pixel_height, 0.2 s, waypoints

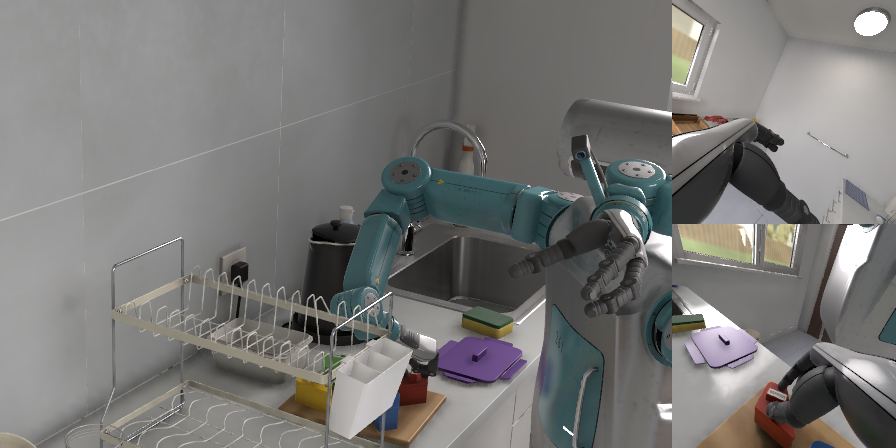R 188 885 1841, 6 86 51, 99 0 -12, 11, tips 15 29 125, 15 65 126, 6 43 75. L 237 392 1031, -82 34 -46, -45 13 88, 96, tips 15 12 123, 21 -106 124, 4 -106 125. Base. Camera 956, 2 32 95, 100 -5 0

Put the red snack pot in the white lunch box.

R414371069501500502490t500507500i501494500m500500499 L555281564500500500500 B500500500
